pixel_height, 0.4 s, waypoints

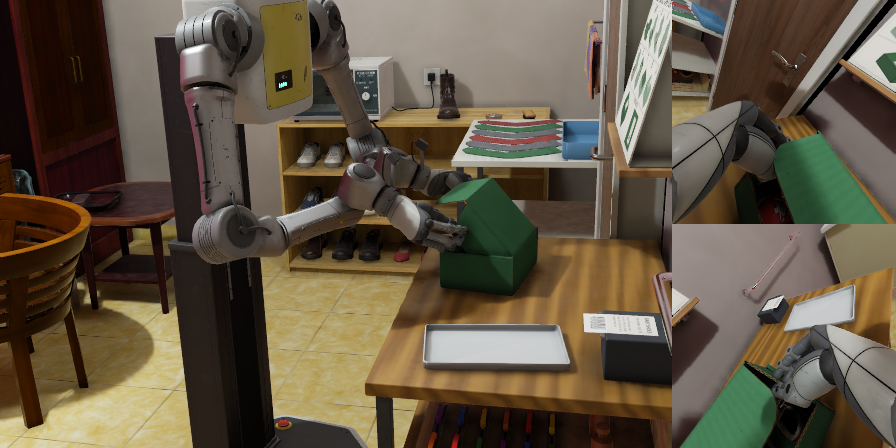R 227 544 1645, 90 39 20, 10 25 -96, 6, tips 16 37 135, 25 57 134, 7 60 136, -11 57 132. L 313 542 1828, 66 45 -61, -63 -11 -77, 0, tips 17 -41 134, 25 -56 136, 6 -57 134, -11 -54 131. Base. Camera 673, -2 30 95, 100 5 0

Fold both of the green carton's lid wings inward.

R458230129501499501505t500497500i500503500m500503500r499503500 L485204128501501501500t500486495i497509496m500501499r500501500 B500500500
